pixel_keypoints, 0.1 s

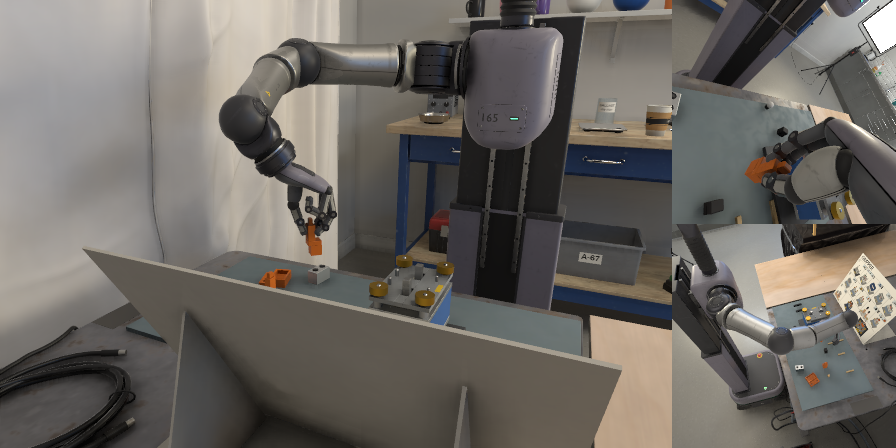R -41 6 780, 0 95 30, 98 -7 20, 7, tips 12 29 105, 21 48 106, 6 50 105, -8 35 47. Base. Camera 1146, 0 -95 -31

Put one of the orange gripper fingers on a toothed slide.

R509384452503501452514498457t501512496i498493497m500495498r500500500 B500500500
